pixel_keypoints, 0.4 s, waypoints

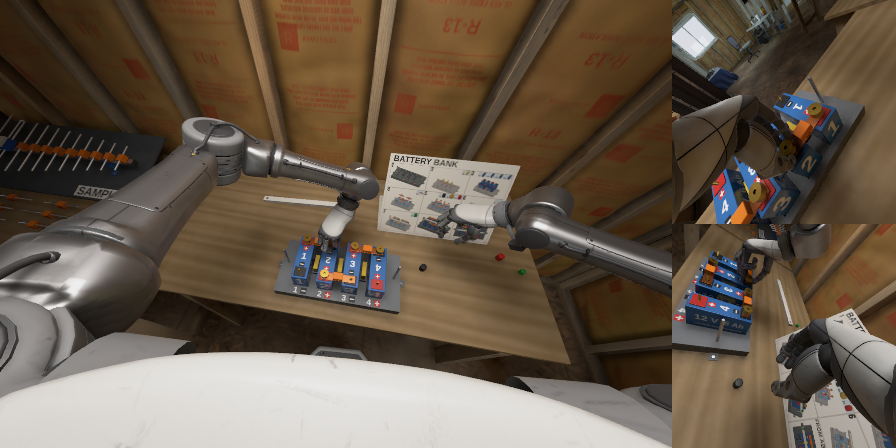R 340 37 664, 0 56 83, -78 -52 35, 29, tips 15 28 134, 26 73 135, 7 73 135, -11 44 71. L -16 56 733, 0 57 82, 58 -67 47, 20, tips 16 -32 133, 27 -68 134, 5 -69 134, -11 -47 60. Base. Head 5 55. Camera 761, 0 -57 -82

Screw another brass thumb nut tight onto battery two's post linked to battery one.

R633481500620523502606512497t500500500i500500501m500501500r500500499 L493489485498513491491531482t500502500i501494501m500499500r500500500 B500500500 E501500
